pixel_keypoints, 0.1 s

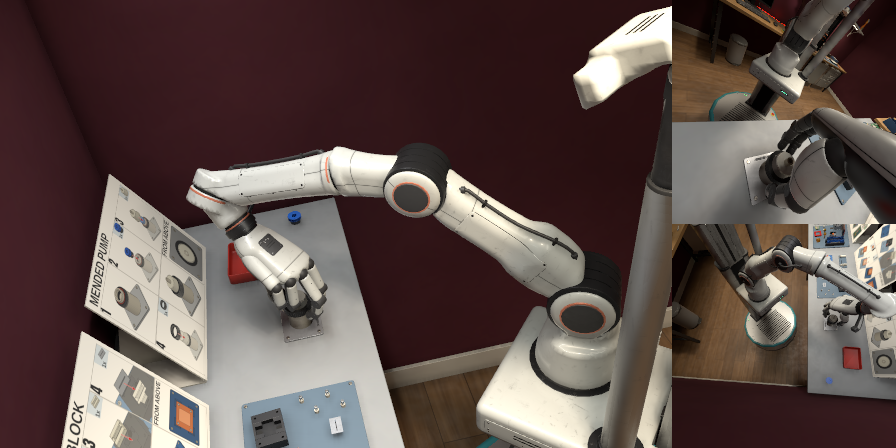R -82 160 1435, 13 77 63, 81 27 -51, 65, tips 21 23 177, 33 109 178, 9 110 178, -14 57 94, -30 55 84. Base. Camera 1069, -14 -77 -62

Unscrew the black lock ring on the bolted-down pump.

R450549500446605498474622502t500505500i500495500m500494500r500500499l499500500
